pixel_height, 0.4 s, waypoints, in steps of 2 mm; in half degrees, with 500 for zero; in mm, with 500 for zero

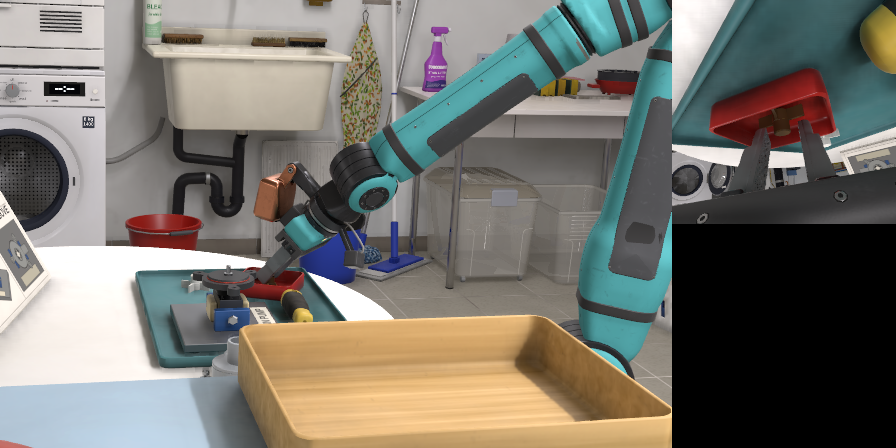R -81 466 1695, -61 75 27, -40 0 -92, 29. Camera 1217, 1 22 98, 100 -5 0

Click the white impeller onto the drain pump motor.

R259249394501498502500
